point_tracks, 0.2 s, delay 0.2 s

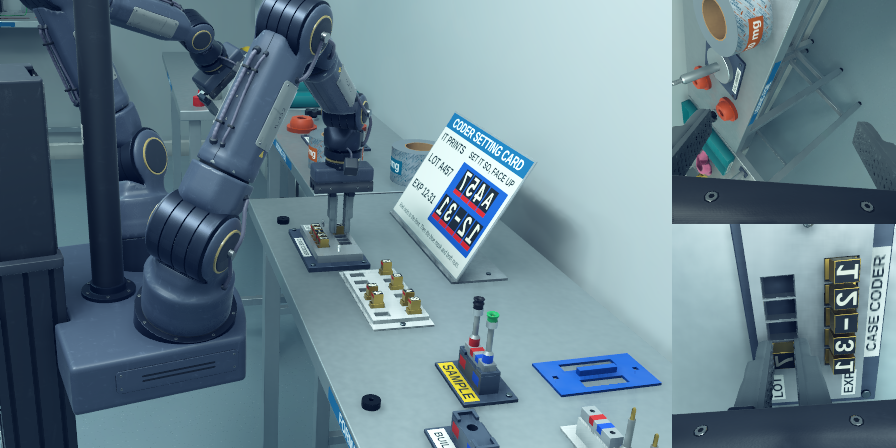R 6 3 1570, -4 93 36, -97 5 -24, 15. L -214 -279 1813, 31 45 84, -65 75 -17, 110. Base. Camera 602, 4 -93 -36
0: (341.3, 164.0, 1.527)
1: (347.3, 224.0, 1.574)
2: (329.4, 224.9, 1.566)
10: (214.1, 62.3, 1.712)
11: (217.8, 117.3, 1.802)
12: (257.1, 74.7, 1.824)
base: (0.000, 0.000, 0.000)

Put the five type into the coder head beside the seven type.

0: (341.4, 164.5, 1.527)
1: (350.3, 224.4, 1.575)
2: (326.8, 225.6, 1.564)
10: (214.2, 62.3, 1.712)
11: (217.9, 117.4, 1.802)
12: (257.3, 74.7, 1.824)
